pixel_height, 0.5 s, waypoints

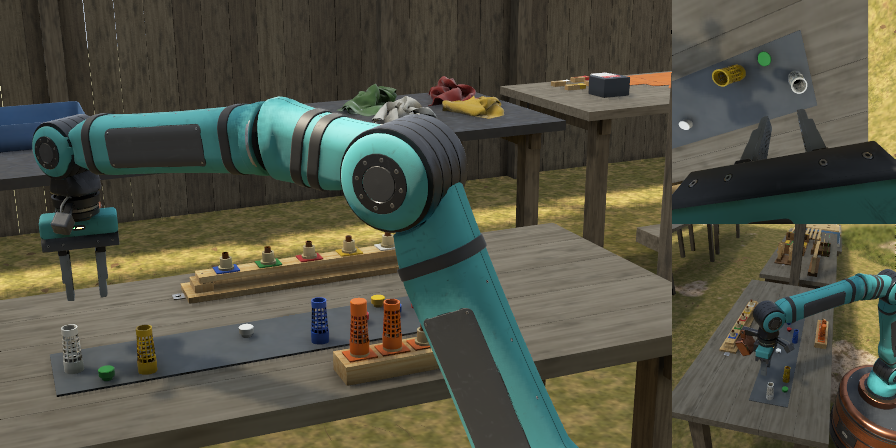R -395 515 1363, 0 100 1, -97 0 -24, 37. Camera 634, -1 30 96, 100 3 0

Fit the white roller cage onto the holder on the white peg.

R066309101499500500500
